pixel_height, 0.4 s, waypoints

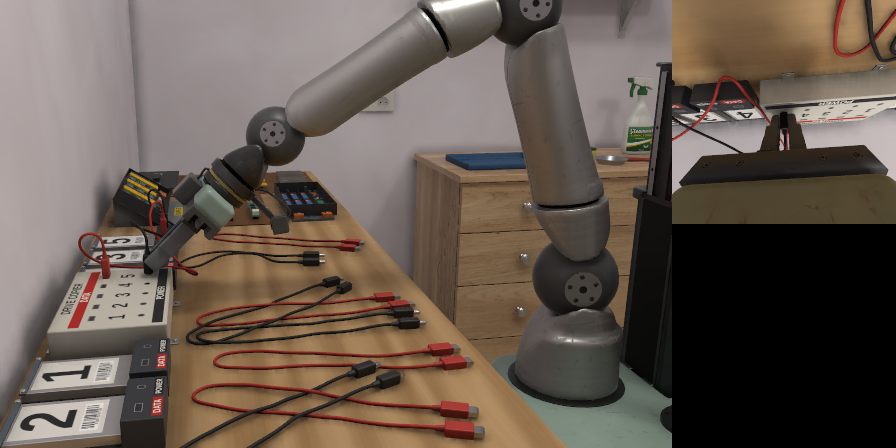R -234 272 872, -70 70 -14, 20 0 -98, 11. Camera 335, 0 25 97, 100 0 0

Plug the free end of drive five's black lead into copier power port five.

R156266051500500497489
